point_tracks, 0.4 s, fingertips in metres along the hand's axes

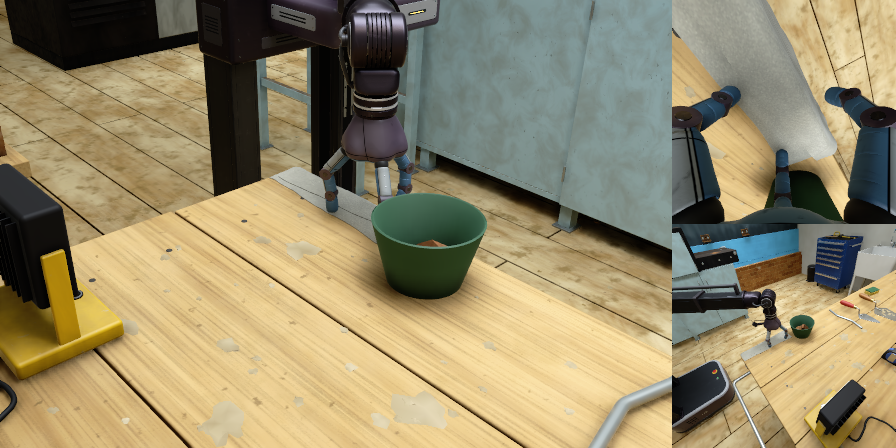R 53 -20 1075, 0 87 49, 95 15 -27, 103, tips 0 -60 146, 50 29 147, -55 28 146. Camera 1369, 1 -87 -49
0: (373.8, 131.3, 1.017)
1: (331.0, 202.8, 1.092)
2: (413.7, 215.3, 1.059)
3 thumb: (0.000, -0.060, 0.146)
4 index: (0.050, 0.029, 0.147)
5 middle: (-0.055, 0.028, 0.146)

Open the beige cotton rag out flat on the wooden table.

0: (373.8, 132.4, 1.016)
1: (333.5, 204.0, 1.093)
2: (413.6, 215.3, 1.060)
3 thumb: (0.000, -0.057, 0.147)
4 index: (0.049, 0.029, 0.147)
5 middle: (-0.050, 0.029, 0.147)
